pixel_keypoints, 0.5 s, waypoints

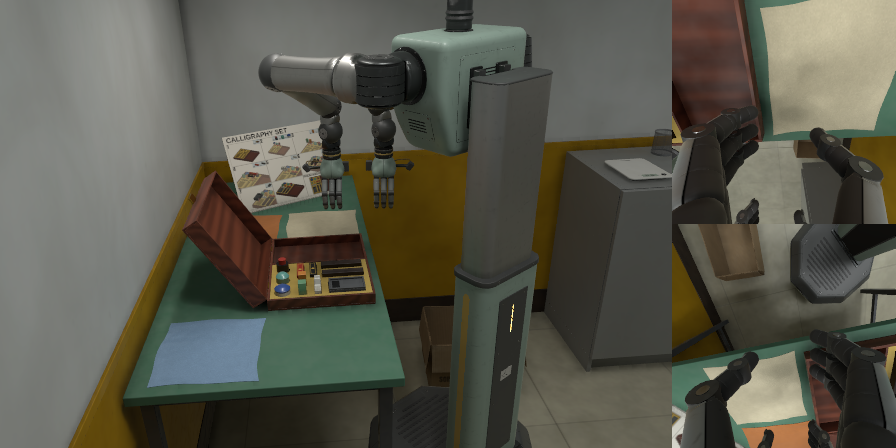R 157 -83 1853, 4 90 43, -8 43 -90, 59, tips 0 -39 145, 23 37 147, 0 38 147, -23 37 147. L -7 -80 1869, 4 91 42, 8 -42 91, 60, tips 0 40 145, 23 -38 146, 0 -38 147, -23 -37 146. Base. Camera 858, -4 -90 -42

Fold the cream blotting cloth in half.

R546409500546453503546469498t500500500i500500500m500500500r500500500 L495411500498455503496470498t500500500i500500500m500499500r500500500 B600488552
